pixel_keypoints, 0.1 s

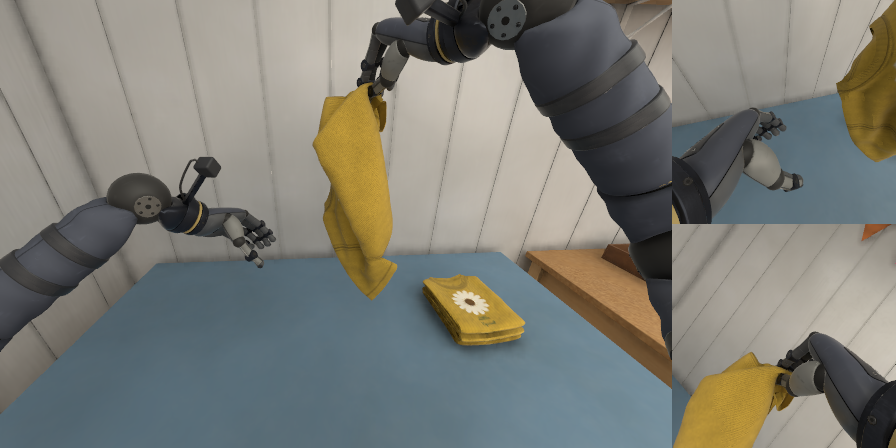R 51 -215 410, -35 38 86, -36 -90 26, 0, tips 15 39 125, 23 54 127, 3 53 128, -13 47 122, -28 49 109. L -148 51 516, 62 71 33, 1 41 -91, 75, tips 15 -2 125, 21 -92 125, 4 -92 126, -12 -92 122, -27 -90 109. Base. Head -5 25. Camera 539, 0 -91 -42

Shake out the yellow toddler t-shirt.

R574180499t506543474i495471485m502484490r500500500l500500500 L380480527424553509437517517t500500500i500500500m500500500r500500500l499497499 B500500500
